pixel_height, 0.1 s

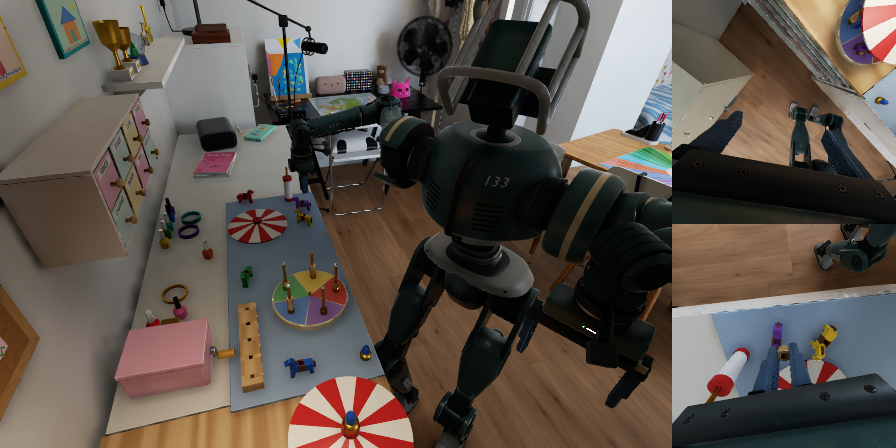R -115 637 1116, 1 100 1, 36 0 -93, 15. L 325 476 312, 0 100 0, -70 0 71, 110. Base. Camera 744, 0 58 82, 100 1 0

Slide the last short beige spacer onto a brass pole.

R301192121499500500485 L565367268 B500500500
